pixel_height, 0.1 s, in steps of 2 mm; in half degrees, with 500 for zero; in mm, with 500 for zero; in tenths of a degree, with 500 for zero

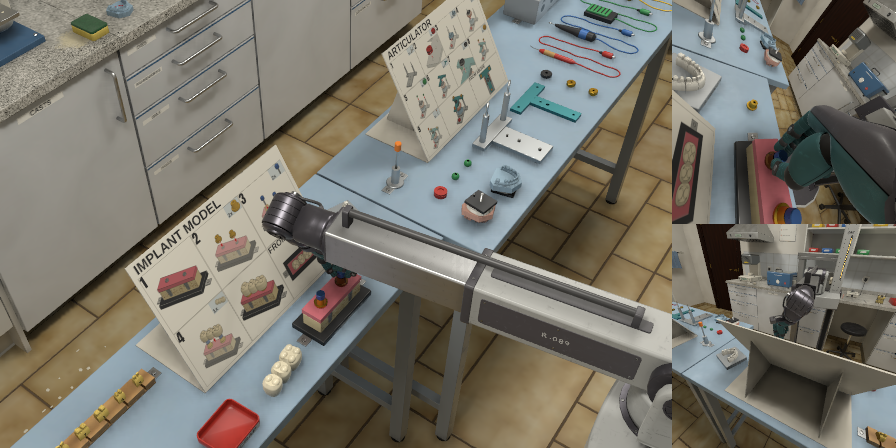R 1 1252 1091, -1 100 0, 97 1 26, 10, tips 16 34 121, 23 58 122, 6 60 123, -9 31 76, -18 31 67. Base. Camera 2227, -1 71 70, 100 1 0

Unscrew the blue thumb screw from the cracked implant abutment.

R340270488500467500490t502520491i499494498m499487495r501499496l502500496 B500500500
